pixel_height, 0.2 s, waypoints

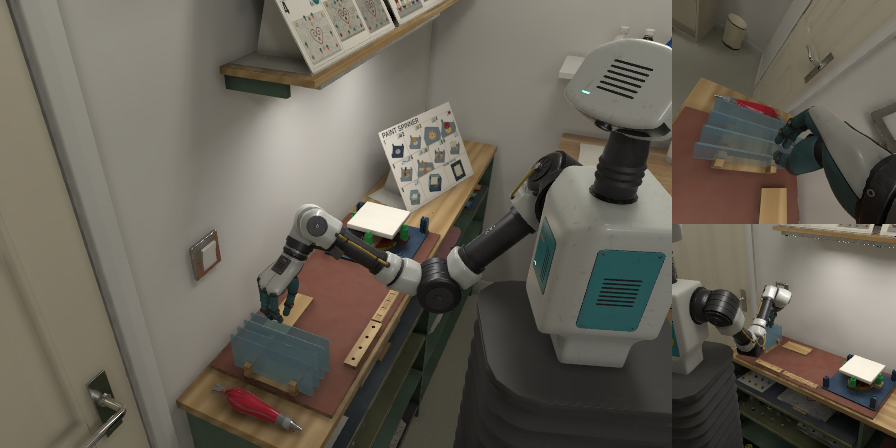R -131 815 903, -4 100 -4, -70 -5 -71, 9, tips 15 35 124, 24 59 125, 6 59 125, -10 40 66, -21 39 60. Base. Camera 970, -1 54 84, 100 1 0

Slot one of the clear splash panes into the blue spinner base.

R276321153499486501499t500500500i500500500m500500500r500500500l500499499 B500500500
